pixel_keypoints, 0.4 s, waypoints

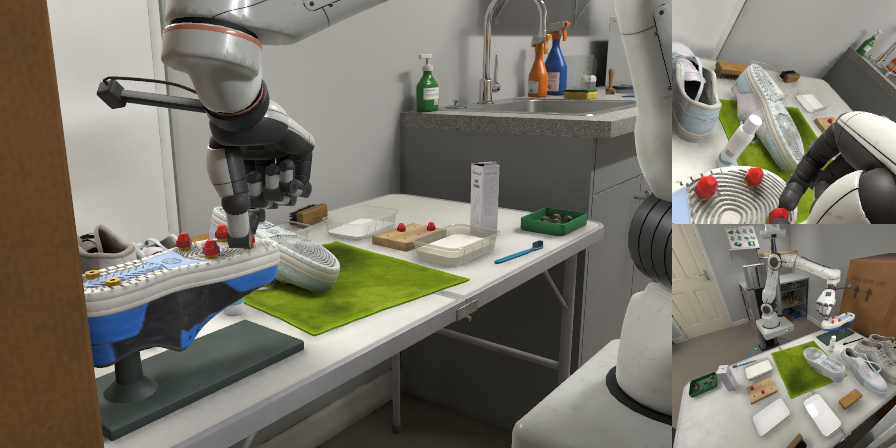R -104 20 807, 4 93 37, 13 -37 92, 2, tips 25 49 154, 26 81 156, 10 64 89, -14 61 80, -32 59 73. Base. Camera 1072, -3 -97 -24

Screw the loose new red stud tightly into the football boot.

R404382500413528502418519496t501508496i501493496m500500501r500500500l501500500 B500500500
